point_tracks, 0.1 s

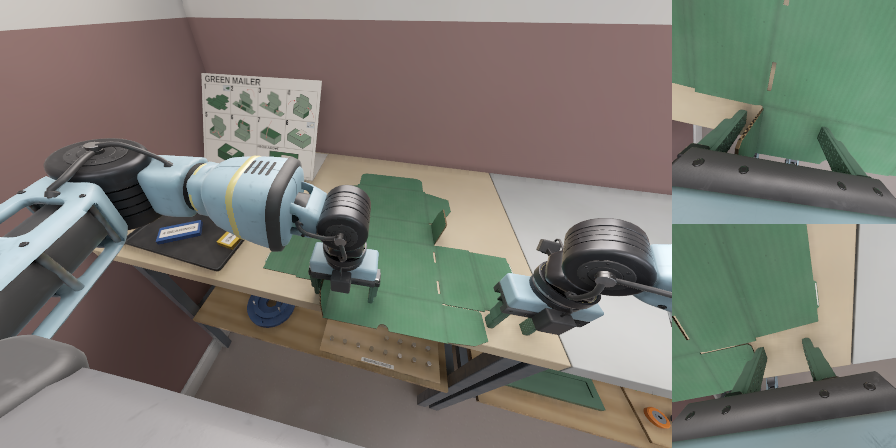R 321 186 416, 0 71 70, 98 15 -15, 50. L 16 139 460, 2 71 71, 98 12 -15, 99. Base. Head 12 45. Camera 437, 0 -71 -71
0: (552.5, 291.0, 0.331)
1: (487.7, 319.1, 0.421)
2: (529.0, 327.2, 0.411)
10: (343.6, 255.1, 0.376)
11: (372.2, 295.6, 0.451)
12: (314.9, 285.9, 0.469)
base: (0.000, 0.000, 0.000)
head: (0.208, 0.785)

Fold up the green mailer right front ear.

0: (545.3, 289.9, 0.334)
1: (482.2, 318.2, 0.423)
2: (522.8, 326.2, 0.413)
10: (344.7, 257.5, 0.379)
11: (371.9, 297.7, 0.455)
12: (314.8, 287.3, 0.472)
